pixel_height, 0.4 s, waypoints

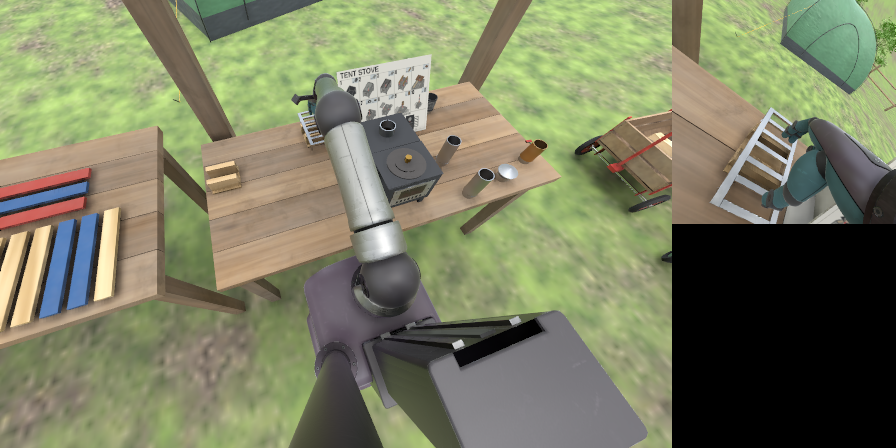R -86 677 833, 0 100 0, -34 0 94, 86, tips 15 -4 124, 24 98 125, 6 98 126, -10 40 66, -22 40 59. Base. Camera 802, 0 90 44, 100 0 0

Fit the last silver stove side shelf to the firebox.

R316130064t500499500i500501500m500500500r500500500l500500500
